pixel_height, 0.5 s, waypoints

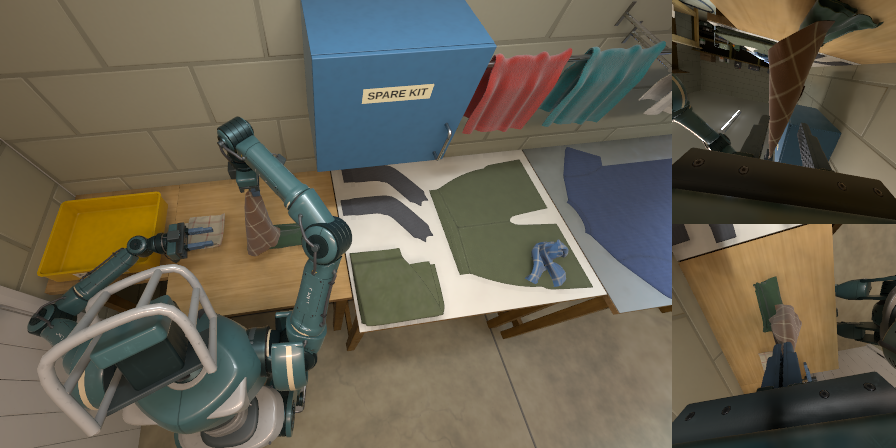R -206 687 487, -1 100 1, 15 1 -99, 2. L -398 897 449, 98 4 20, -20 0 98, 40. Base. Camera 1080, 2 87 49, 100 -2 0

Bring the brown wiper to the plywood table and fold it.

R255190393500433499498 L216236168500498500500
